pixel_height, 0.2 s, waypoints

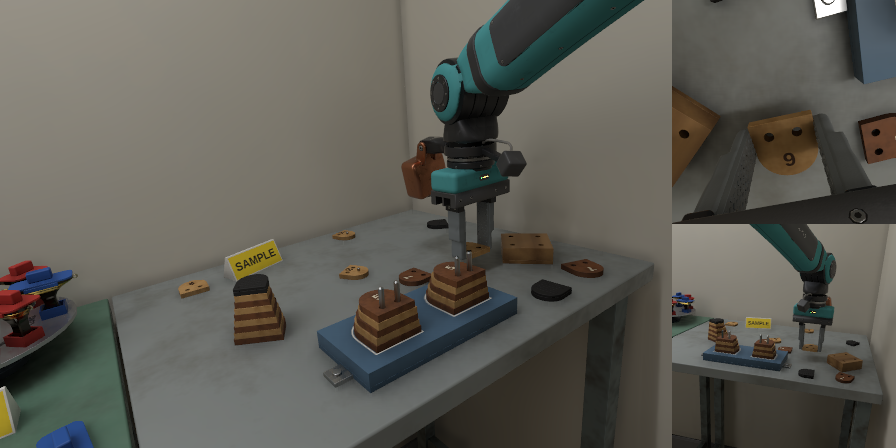R 180 222 575, 0 100 0, -86 0 -51, 44. Camera 263, -3 28 96, 99 11 0

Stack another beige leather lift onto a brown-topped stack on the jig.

R453230085500500500489
